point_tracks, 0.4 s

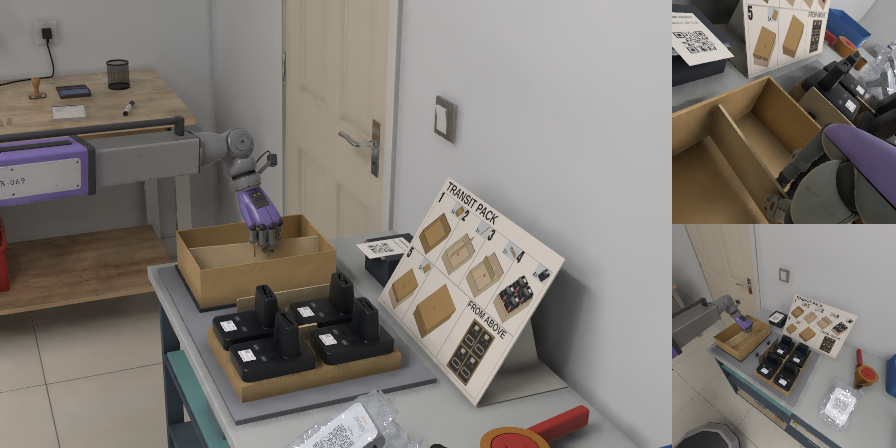R -147 49 2047, -3 84 55, 57 47 -68, 0, tips 18 40 121, 21 54 120, 5 49 119, -9 31 78, -18 32 70. Base. Camera 945, 2 -92 -40
0: (266.9, 198.5, 1.981)
1: (264.9, 243.3, 2.054)
2: (269.7, 247.8, 2.041)
3: (0.018, 0.040, 0.121)
4: (0.021, 0.054, 0.120)
5: (0.005, 0.049, 0.119)
6: (-0.009, 0.031, 0.078)
7: (-0.018, 0.032, 0.070)
base: (0.000, 0.000, 0.000)

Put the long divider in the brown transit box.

0: (267.3, 201.3, 1.987)
1: (264.0, 246.2, 2.059)
2: (269.5, 250.4, 2.046)
3: (0.018, 0.057, 0.113)
4: (0.021, 0.045, 0.117)
5: (0.005, 0.038, 0.112)
6: (-0.009, 0.031, 0.077)
